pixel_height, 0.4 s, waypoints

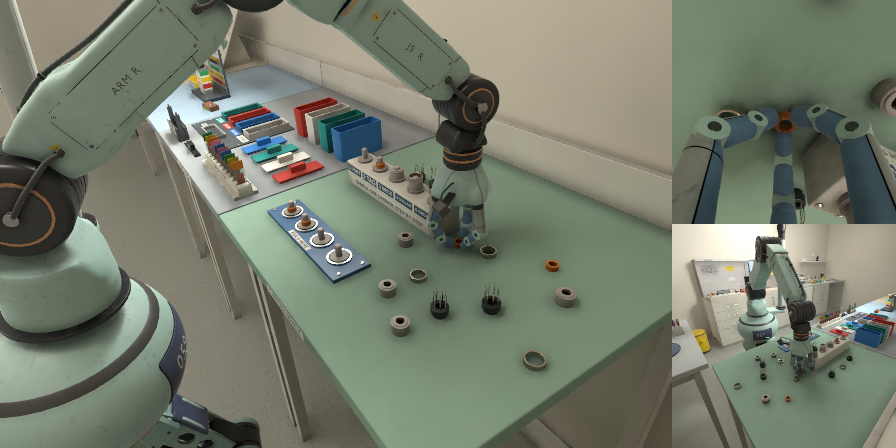R 163 480 655, 1 100 0, -47 0 88, 14, tips 0 -14 146, 14 7 146, -13 7 146. Base. Camera 497, -6 54 84, 99 11 0

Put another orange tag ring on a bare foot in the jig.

R433236040500515500486t500505498i492497497m509496496
